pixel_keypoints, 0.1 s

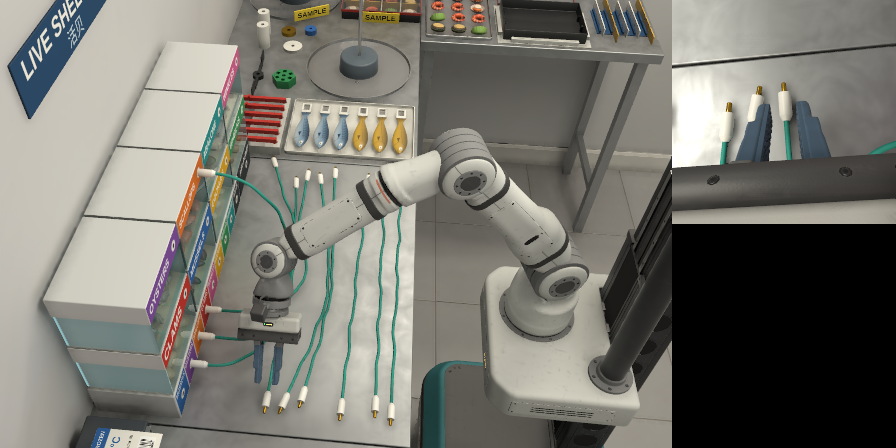R -128 282 1275, -7 99 14, -99 -8 7, 21. Base. Camera 1181, 1 -68 -73

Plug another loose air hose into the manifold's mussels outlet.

R435638501442733501420730501
